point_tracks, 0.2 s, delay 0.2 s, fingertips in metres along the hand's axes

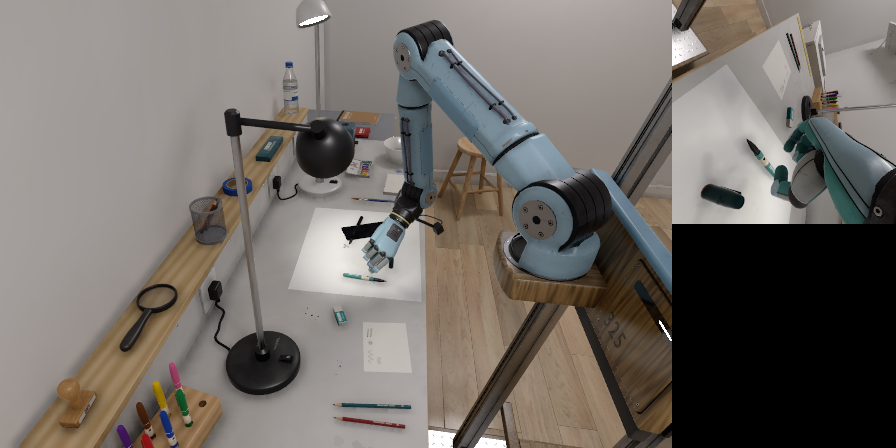R 93 112 1214, -55 63 55, -24 52 -82, 12, tips 17 28 106, 17 66 107, 6 43 74, -10 40 66, -22 39 59. Camera 808, 0 -84 -55
0: (397.0, 237.5, 1.148)
1: (370.3, 261.1, 1.227)
2: (368.2, 268.0, 1.201)
3 thumb: (0.017, 0.028, 0.106)
4 index: (0.017, 0.066, 0.107)
5 middle: (0.006, 0.043, 0.074)
6 ring: (-0.010, 0.040, 0.066)
7 little: (-0.022, 0.039, 0.059)

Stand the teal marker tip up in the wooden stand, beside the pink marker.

0: (394.9, 245.1, 1.158)
1: (368.5, 267.9, 1.237)
2: (366.5, 275.0, 1.211)
7 little: (-0.021, 0.039, 0.060)
